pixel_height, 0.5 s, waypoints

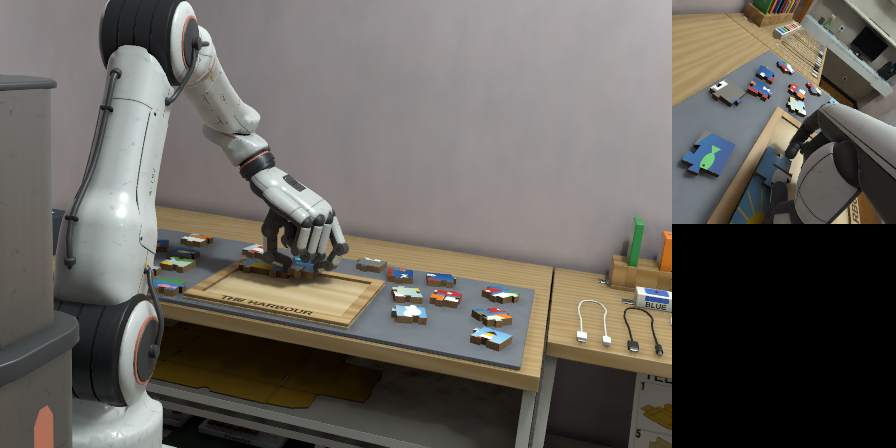R -31 406 1277, 2 100 2, 96 -2 -29, 23, tips 24 36 155, 24 98 156, 9 64 89, -14 60 80, -31 59 73. Base. Camera 434, 2 24 97, 100 -8 0

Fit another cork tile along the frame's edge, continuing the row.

R300273025500500500504t500497500i500503500m500500500r500499500l501500500
